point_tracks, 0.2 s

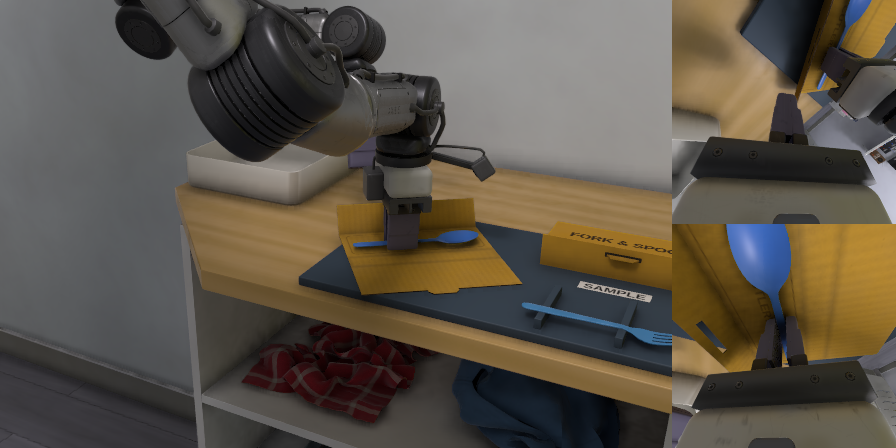R 83 17 1008, 0 93 38, 14 37 -92, 10. L 37 -90 1093, 6 100 -5, 13 -5 -99, 0. Base. Camera 421, 0 -93 -38
0: (402.6, 146.1, 0.962)
1: (397.2, 231.5, 1.021)
2: (402.3, 240.4, 0.994)
10: (355.7, 73.5, 1.098)
11: (362.4, 157.4, 1.083)
12: (360.1, 159.3, 1.102)
base: (0.000, 0.000, 0.000)

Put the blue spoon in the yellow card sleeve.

0: (402.7, 146.0, 0.962)
1: (396.3, 229.6, 1.027)
2: (403.5, 242.1, 0.988)
